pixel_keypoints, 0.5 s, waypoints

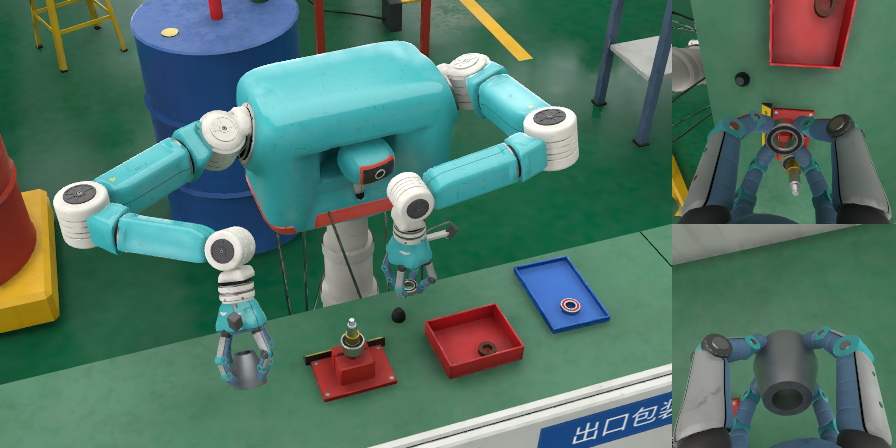R -147 251 1404, 13 99 8, -72 4 69, 52, tips 0 -31 122, 32 0 122, 0 34 123, -32 0 123. L 138 117 1598, 4 77 64, 91 24 -34, 30, tips 0 22 122, 21 0 122, 0 -21 123, -22 0 122. Base. Camera 1304, -4 -77 -64

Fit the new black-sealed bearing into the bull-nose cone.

R402616500423721503402717496t500529486i455505470m500453469r545505469 L515554472525628474507620471t500469478i459500466m500543463r542500464 B500500500
